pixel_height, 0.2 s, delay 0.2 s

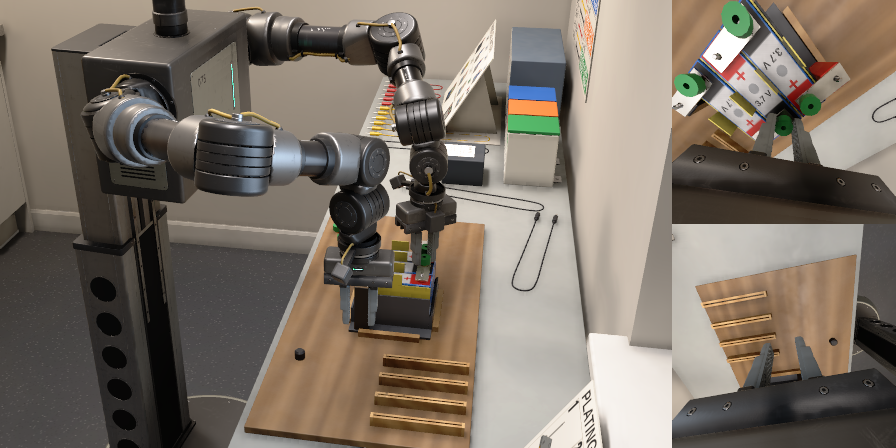R 33 821 1190, 0 100 0, -99 0 12, 31. L 169 865 1461, 0 100 0, 91 0 41, 23. Base. Camera 1009, 0 48 88, 100 1 0

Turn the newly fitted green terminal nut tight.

R358315188 L423256143500614499490 B500500500
